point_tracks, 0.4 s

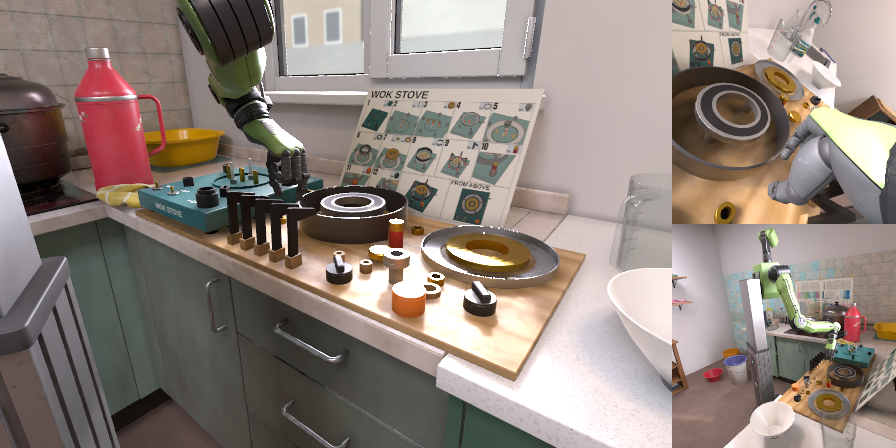R -91 -62 749, 4 94 33, 82 16 -55, 20, tips 15 22 125, 15 71 125, 6 44 74, -10 40 66. Base. Camera 1097, -2 -94 -35
0: (282.2, 125.9, 0.709)
1: (279.5, 189.3, 0.760)
2: (295.6, 191.7, 0.737)
3: (0.015, 0.022, 0.125)
4: (0.015, 0.071, 0.125)
5: (0.006, 0.044, 0.074)
6: (-0.010, 0.040, 0.066)
base: (0.000, 0.000, 0.000)

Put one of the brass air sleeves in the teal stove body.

0: (270.8, 139.3, 0.758)
1: (270.3, 197.7, 0.811)
2: (281.8, 201.2, 0.782)
3: (0.015, 0.022, 0.124)
